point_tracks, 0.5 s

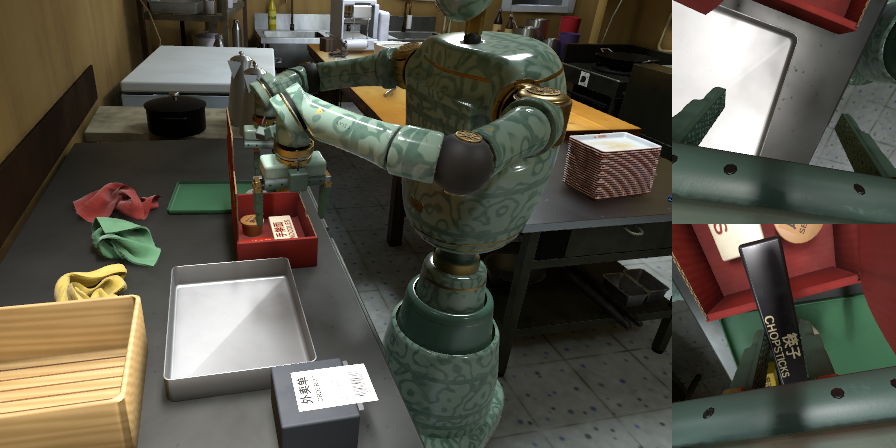R -183 -132 1361, -9 89 45, -97 2 -22, 30. L -85 -18 996, -8 82 57, 95 -11 30, 110. Base. Camera 637, 4 -89 -46
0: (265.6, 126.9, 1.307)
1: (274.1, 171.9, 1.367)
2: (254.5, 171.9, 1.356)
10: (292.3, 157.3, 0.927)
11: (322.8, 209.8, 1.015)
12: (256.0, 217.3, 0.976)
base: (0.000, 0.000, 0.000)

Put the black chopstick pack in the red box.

0: (280.4, 150.6, 1.200)
1: (289.5, 197.9, 1.261)
2: (270.5, 198.9, 1.250)
10: (292.6, 157.0, 0.927)
11: (323.0, 209.6, 1.015)
12: (256.2, 217.0, 0.976)
